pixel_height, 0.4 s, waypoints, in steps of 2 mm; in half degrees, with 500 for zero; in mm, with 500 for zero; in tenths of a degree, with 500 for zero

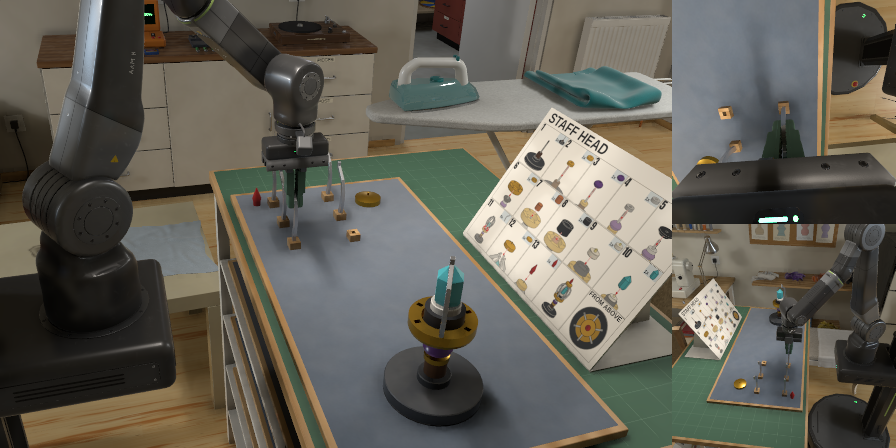R -52 563 1061, 0 100 0, -95 0 -31, 5. Base. Camera 1539, 2 50 87, 100 -4 0

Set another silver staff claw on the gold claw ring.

R300176516500497500495 B500500500
